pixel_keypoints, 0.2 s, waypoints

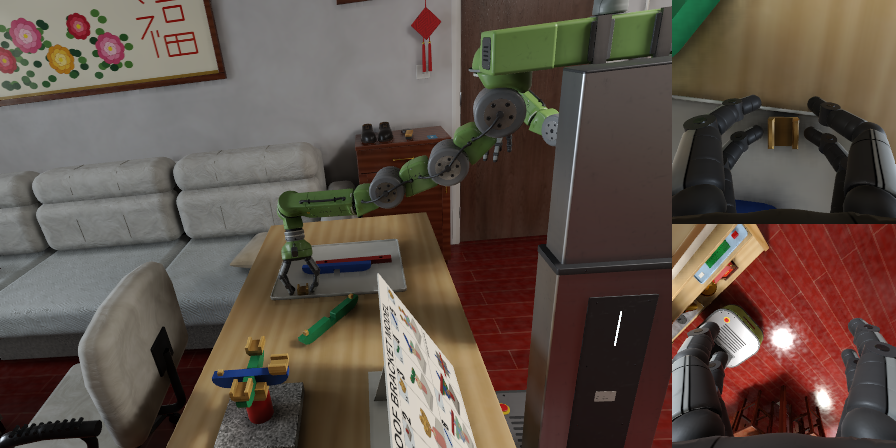R 614 -269 1566, 8 91 41, 63 -37 68, 126, tips 18 -74 147, 18 74 147, -18 74 147, -18 -74 147. L -104 195 1261, 13 99 7, -99 13 1, 46, tips 18 31 147, 18 -31 147, -18 -31 147, -18 31 146. Base. Camera 705, -12 -91 -40

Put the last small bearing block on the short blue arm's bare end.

R662346500t500500500r500500500 L460536500456596500474591500t500495500i500506500m500506500r500495501 B500500500
